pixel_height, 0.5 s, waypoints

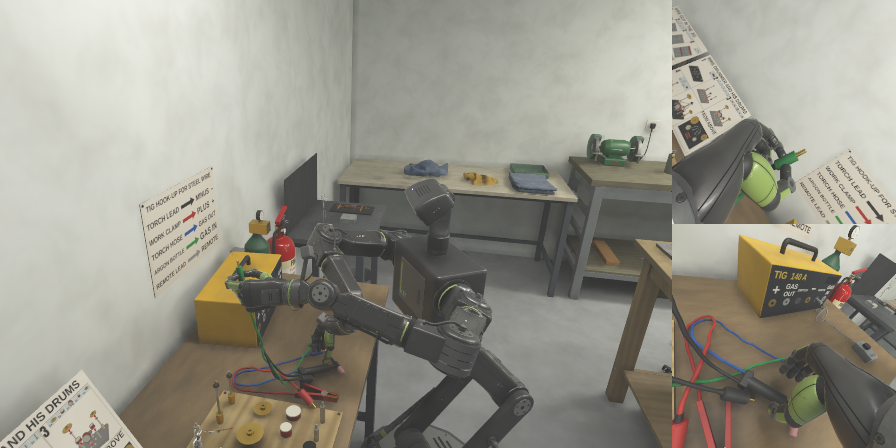R -39 874 1108, -24 96 -13, -48 0 88, 45, tips 15 17 125, 21 77 126, 4 77 125, -13 78 121, -28 80 109. L -228 522 947, -64 6 76, 76 -1 65, 2, tips 18 -33 107, 19 -55 108, 7 -45 62, -10 -43 56, -22 -42 51. Base. Camera 947, 0 38 92, 100 -1 0

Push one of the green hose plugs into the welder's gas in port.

R320353074500500500501t500500500i500500500m500500500r500500500l500500500 L237275425500500500498t501479485i506525480m500500501r500500500l501501500 B500500500
